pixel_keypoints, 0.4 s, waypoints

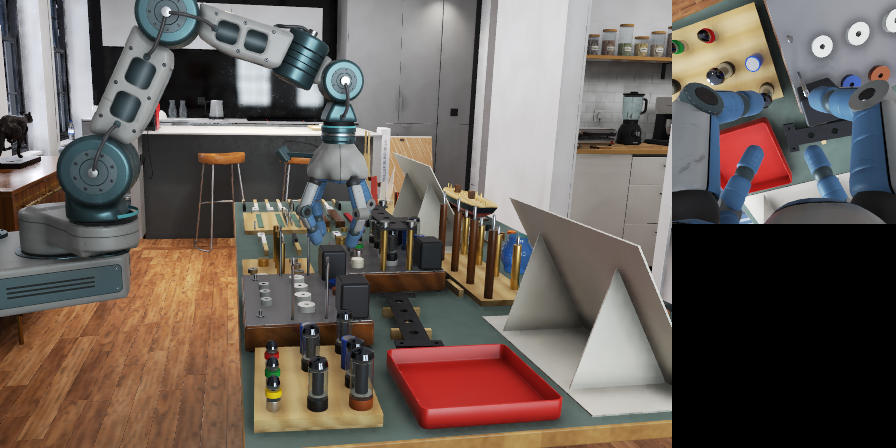R -1 15 1087, -3 98 22, 81 -10 58, 65, tips 0 -39 158, 44 0 158, 0 44 158, -44 0 158. Base. Camera 470, 2 -98 -21

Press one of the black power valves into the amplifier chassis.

R509497483496603483518590484t500508500i487500499m500487499r514500499 B500500500
